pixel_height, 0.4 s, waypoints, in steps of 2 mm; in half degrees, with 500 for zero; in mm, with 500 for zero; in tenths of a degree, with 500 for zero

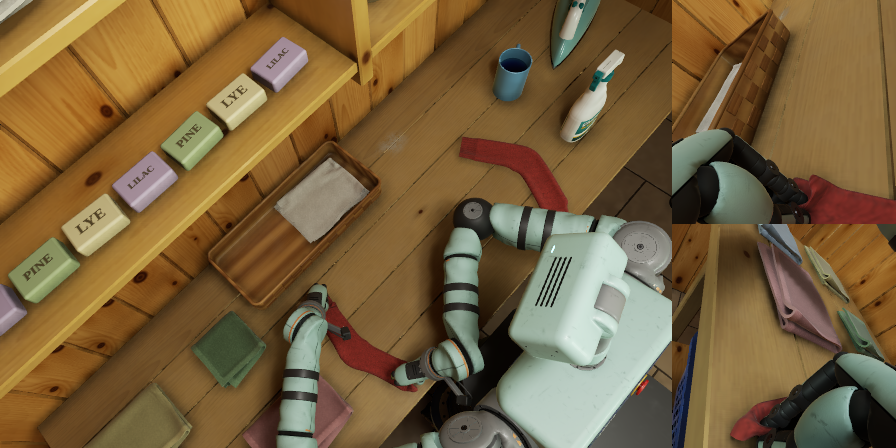R 15 1205 137, -4 100 0, -99 -4 -10, 0, tips 12 29 105, 18 41 105, 4 42 105. L -172 1205 314, 0 100 0, 2 0 -100, 0, tips 12 -31 105, 18 -42 105, 3 -40 104. Base. Camera 2059, -11 91 39, 99 12 0

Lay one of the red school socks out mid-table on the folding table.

R404376442500500496500t505537480i496476486m501488493 L322301442500500500500t505463478i497524487m502510494 B500500500
